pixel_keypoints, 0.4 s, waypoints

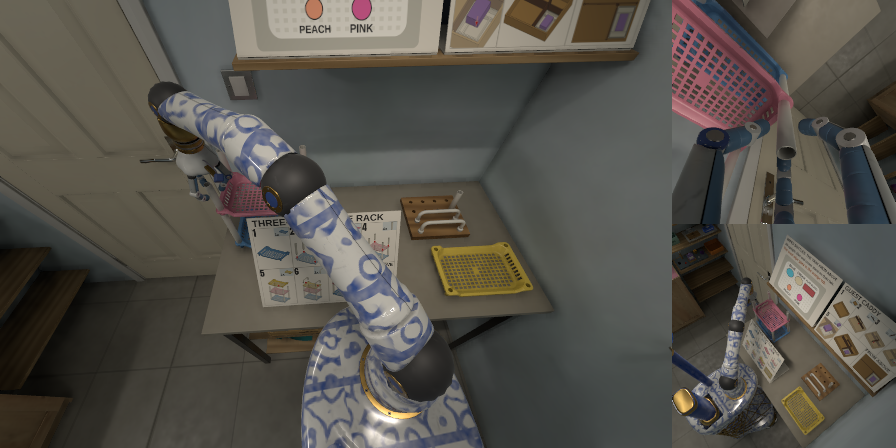R -348 -98 688, -13 53 84, -94 19 -27, 38, tips 0 -27 146, 24 14 147, -23 14 147. Base. Camera 788, 0 -60 -80

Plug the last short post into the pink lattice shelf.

R357388477386436482359442478t500500500i500500500m500500500 B500500500
